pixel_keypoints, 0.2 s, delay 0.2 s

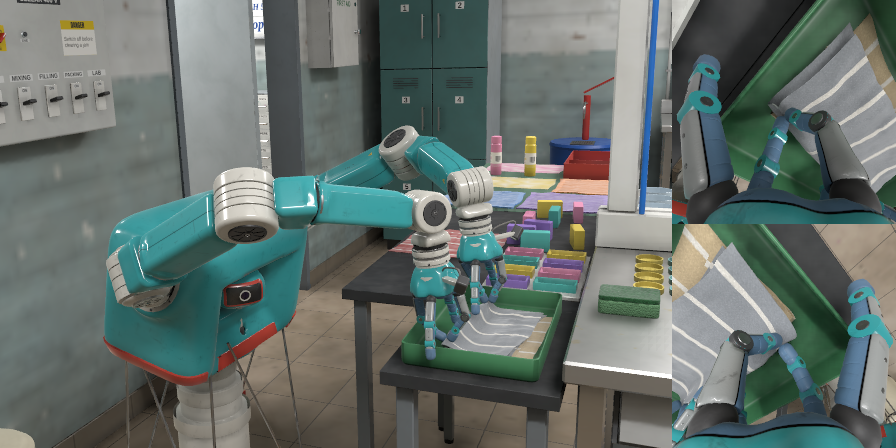R 180 186 1209, 18 97 18, -90 9 42, 0, tips 0 -12 121, 79 0 120, 0 2 120, -79 0 120. L 286 138 1386, 18 97 18, 89 -8 -44, 0, tips 0 11 124, 79 0 120, 0 -2 126, -81 0 119. Base. Camera 509, -3 -97 -24

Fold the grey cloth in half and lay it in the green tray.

R595562500618665496594665504t500493501i515500490m500517504r485500491 L639516500659605496637607503t500508499i513500492m500481499r486500490 B500500500
